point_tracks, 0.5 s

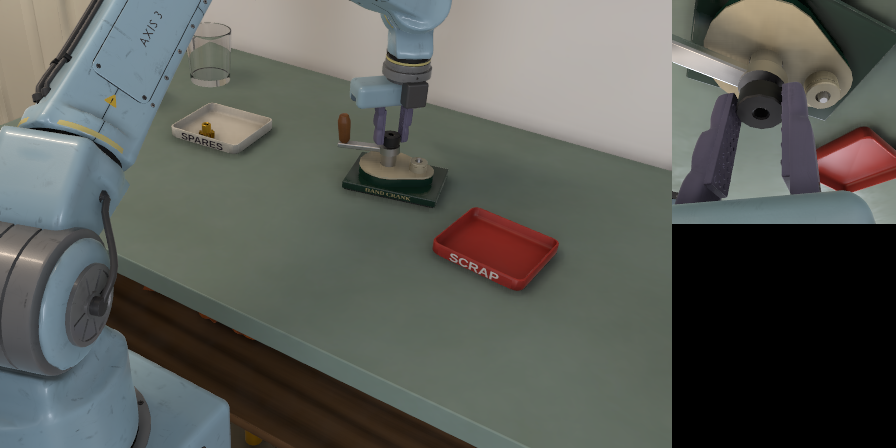R 95 -136 1019, -6 83 56, 95 -13 29, 27. Base. Camera 527, 6 -83 -55
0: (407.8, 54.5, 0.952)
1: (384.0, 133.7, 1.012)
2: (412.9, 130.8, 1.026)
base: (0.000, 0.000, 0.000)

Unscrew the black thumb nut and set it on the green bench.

0: (400.1, 52.6, 0.960)
1: (390.9, 132.7, 1.018)
2: (391.7, 127.0, 1.034)
